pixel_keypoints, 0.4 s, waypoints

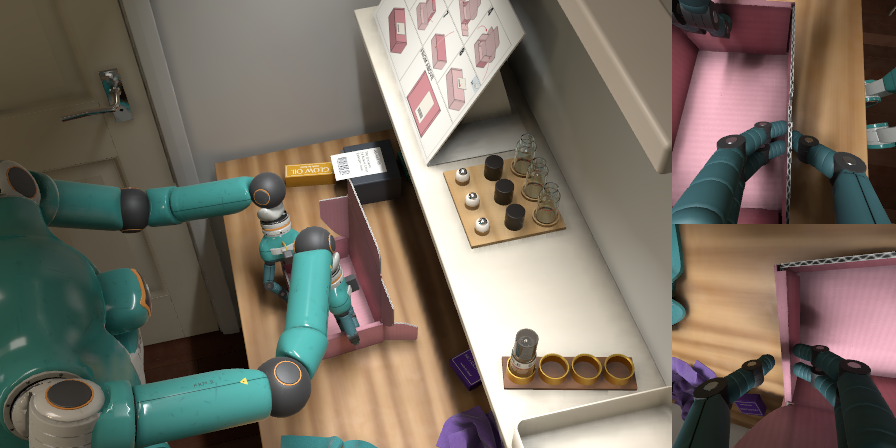R 31 210 1772, 30 73 62, -25 -56 79, 19, tips 0 -19 145, 12 18 146, -12 17 146. L -87 146 1871, 20 90 38, -96 27 -12, 0, tips 0 11 143, 12 -3 145, -12 -3 143. Base. Camera 1595, -6 -62 -79

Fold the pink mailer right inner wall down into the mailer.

R500591504517667502513653499t500506501i500501501m500497500 L444532507451612507461608507t500479489i500517492m500514494 B500500499
